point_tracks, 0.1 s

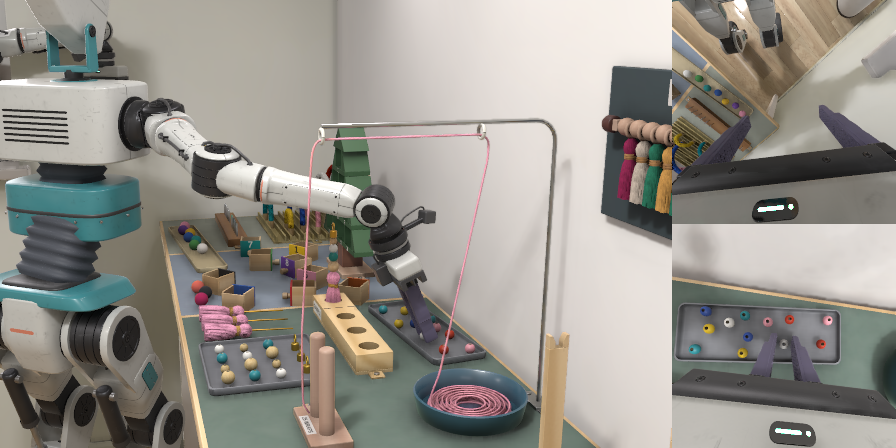R 164 194 1470, 38 87 32, 25 23 -94, 27. L -628 -264 2207, 0 97 23, -94 -8 34, 128. Base. Camera 548, 0 -97 -23
0: (402.0, 273.5, 1.432)
1: (420.5, 325.0, 1.492)
2: (429.5, 334.2, 1.448)
10: (102.8, 82.0, 2.179)
11: (83.3, 125.3, 2.232)
12: (128.7, 127.6, 2.182)
base: (0.000, 0.000, 0.000)

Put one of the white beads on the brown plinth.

0: (401.7, 274.3, 1.434)
1: (420.5, 326.1, 1.492)
2: (429.4, 335.1, 1.448)
10: (102.7, 82.0, 2.179)
11: (83.2, 125.3, 2.232)
12: (128.6, 127.6, 2.182)
